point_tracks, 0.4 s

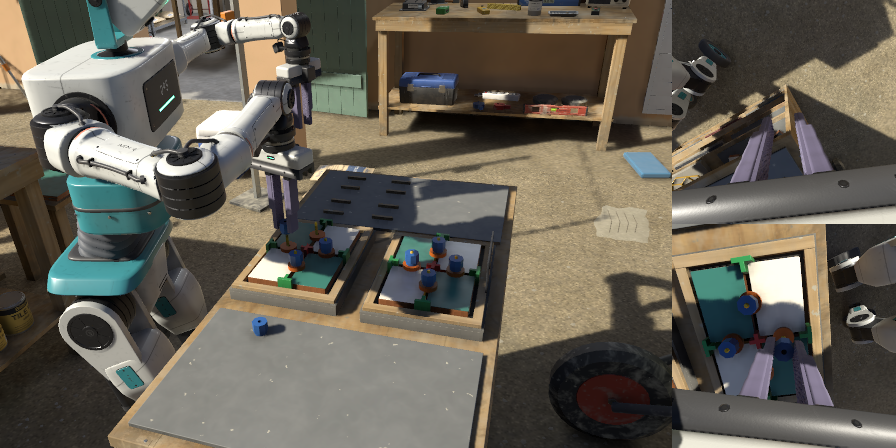R -101 -1 1174, 4 87 49, -83 -24 51, 24. L -92 -285 1628, 5 88 48, 63 -40 66, 29. Camera 659, -4 -87 -48
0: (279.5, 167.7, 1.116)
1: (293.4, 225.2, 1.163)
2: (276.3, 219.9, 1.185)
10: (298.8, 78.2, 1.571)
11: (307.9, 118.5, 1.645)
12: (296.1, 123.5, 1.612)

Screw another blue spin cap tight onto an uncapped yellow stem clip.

0: (280.2, 170.1, 1.117)
1: (289.4, 225.9, 1.171)
2: (281.6, 223.5, 1.181)
10: (298.8, 78.2, 1.571)
11: (307.9, 118.5, 1.645)
12: (296.2, 123.5, 1.612)
